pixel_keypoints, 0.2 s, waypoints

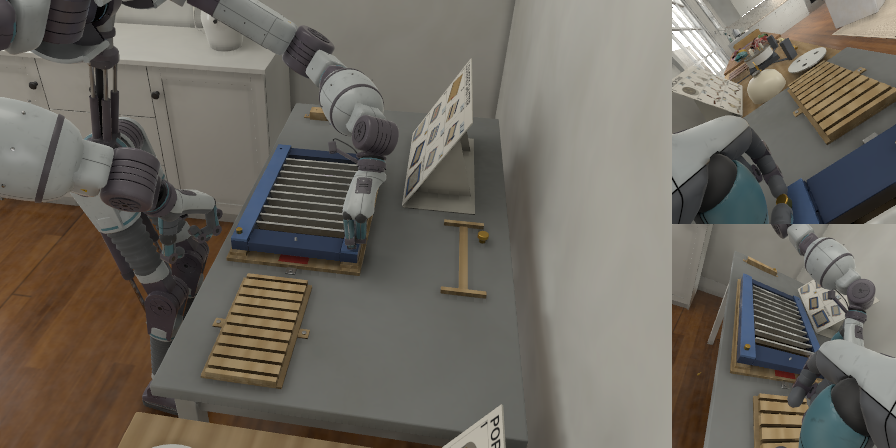R -274 48 1193, -1 81 59, 61 -46 64, 29, tips 24 24 134, 24 93 136, 9 55 93. L 45 45 1418, -1 85 52, 17 -51 84, 1, tips 24 -42 133, 28 -70 135, 9 -56 78. Base. Camera 1736, 0 -81 -59

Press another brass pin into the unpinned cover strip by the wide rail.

R350459500348546498369525501t500500500i500501500m500500499 L520464504519529501518534505t504481490i503517490m500500501
